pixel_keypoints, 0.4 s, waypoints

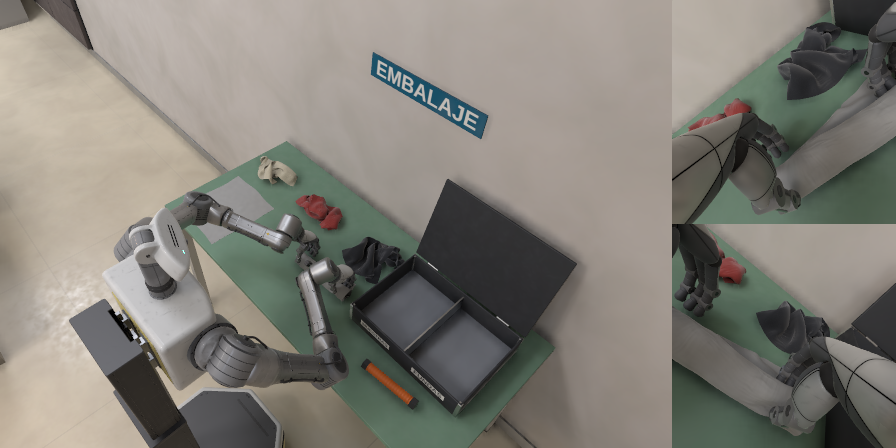R 14 240 1893, -6 69 72, 71 -48 52, 31, tips 14 24 135, 25 70 136, 7 72 136, -11 72 131. L -119 131 1980, -17 76 63, -69 36 -63, 58, tips 13 -14 134, 25 -89 136, 7 -88 136, -11 -88 131. Base. Camera 1603, 2 -67 -75

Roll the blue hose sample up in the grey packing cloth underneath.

R513553514501591502507586501t503525494i498487496m500493498r500497499 L469519494463556505479537500t500500500i500500500m500500500r500500500 B500500500
